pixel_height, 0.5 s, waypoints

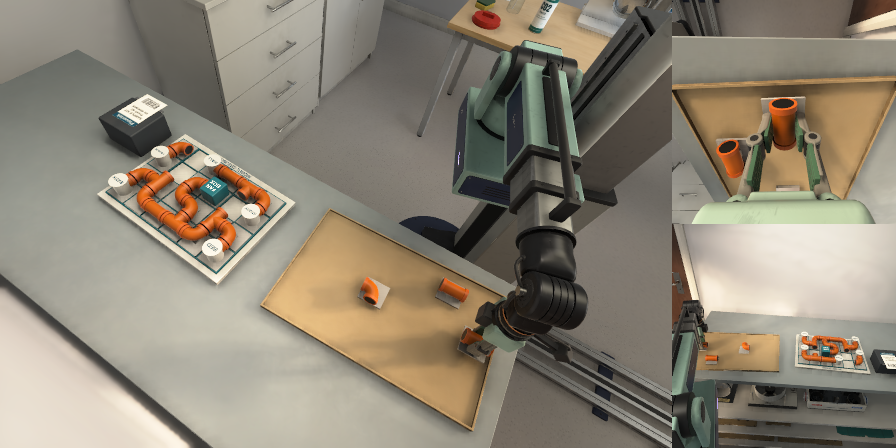R 352 667 181, 0 100 0, -48 0 -88, 26. Base. Camera 711, 8 83 55, 100 -10 0

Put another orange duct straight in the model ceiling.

R469318107500514500492 B500500500
